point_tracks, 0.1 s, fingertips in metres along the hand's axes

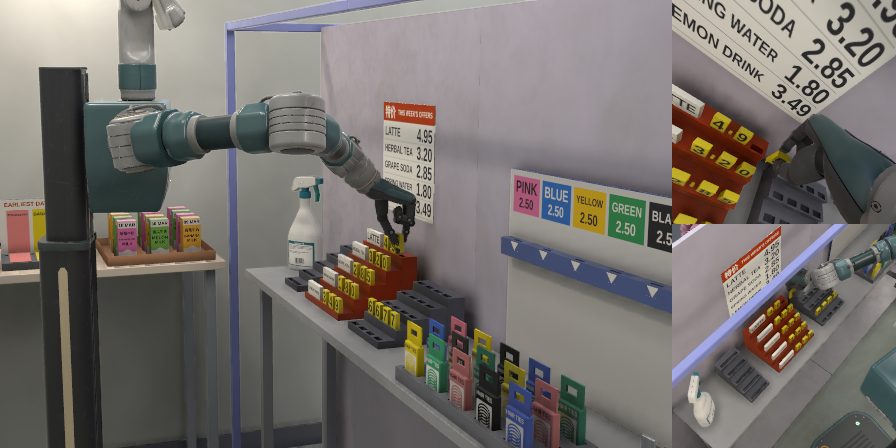R 134 27 2032, 14 97 20, 94 -19 27, 0, tips 15 35 124, 17 55 126, 7 45 63, -10 41 57, -22 41 52. Base. Camera 519, 0 -99 -16
0: (391.2, 180.2, 2.008)
1: (394.2, 237.0, 2.029)
2: (403.0, 235.1, 2.035)
3 thumb: (0.015, 0.035, 0.124)
4 index: (0.017, 0.055, 0.126)
5 middle: (0.007, 0.045, 0.063)
6 ring: (-0.010, 0.041, 0.057)
7 little: (-0.022, 0.041, 0.052)
base: (0.000, 0.000, 0.000)

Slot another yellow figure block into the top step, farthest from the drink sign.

0: (391.4, 178.8, 2.039)
1: (394.4, 234.7, 2.060)
2: (403.1, 232.9, 2.065)
3 thumb: (0.017, 0.046, 0.121)
4 index: (0.018, 0.046, 0.122)
6 ring: (-0.010, 0.042, 0.056)
7 little: (-0.021, 0.041, 0.052)
